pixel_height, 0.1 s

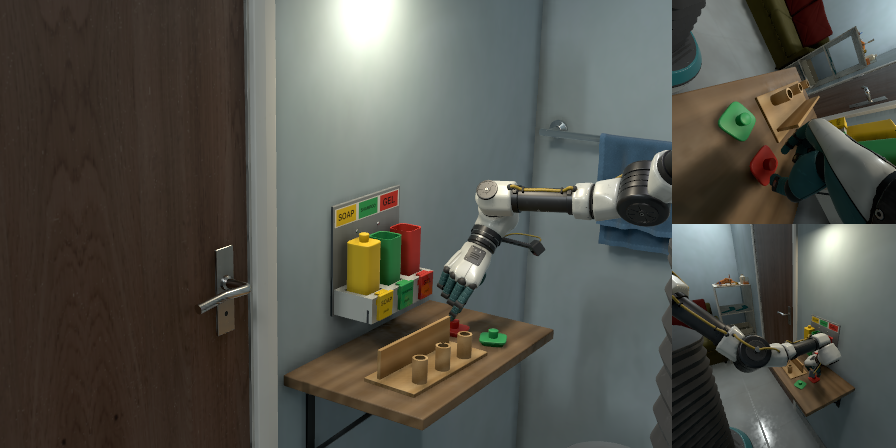R 249 705 1920, -34 93 12, -36 -1 -93, 20, tips 15 23 124, 15 71 125, 6 43 74, -10 40 66, -22 39 60. Base. Camera 753, 0 26 96, 100 -1 0

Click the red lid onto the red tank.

R455313043501500500496t500504500i500496500m500500500r500500500l500500500 B500500500
